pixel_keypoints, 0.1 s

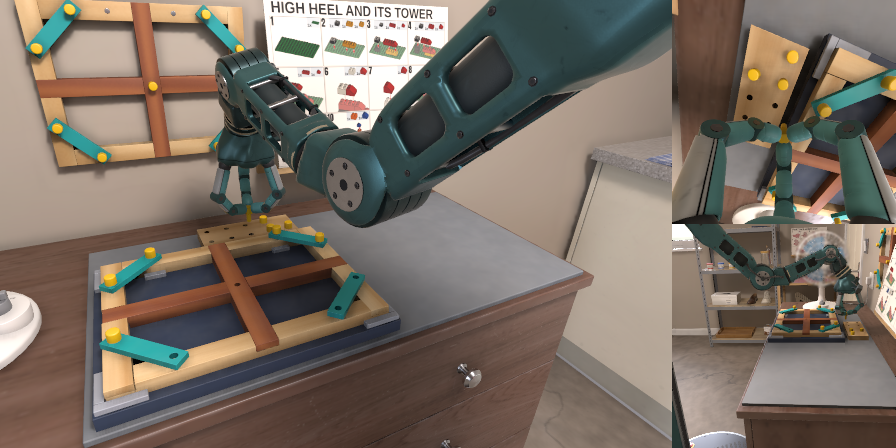R -152 -21 728, -4 90 44, 29 43 -86, 9, tips 0 -13 135, 11 6 136, -12 7 136. Base. Camera 386, 3 -90 -44

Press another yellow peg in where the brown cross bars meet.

R405384430409487433409496437t500518484i475486474m524486474 B500500500
